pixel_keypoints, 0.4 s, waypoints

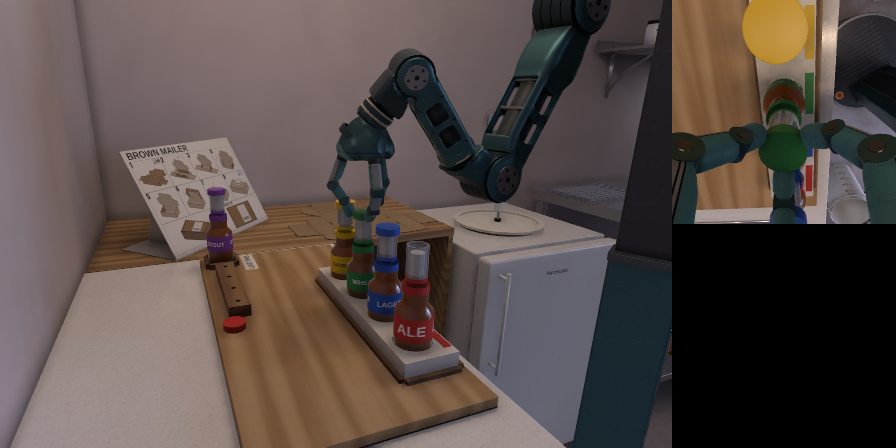R 50 -25 779, -1 96 28, 98 7 -20, 32, tips 0 -24 151, 20 12 151, -22 13 152. Base. Camera 1314, 0 -96 -28

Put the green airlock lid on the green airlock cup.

R528386504516486502537488506t500525487i471485483m531481480 B500500500
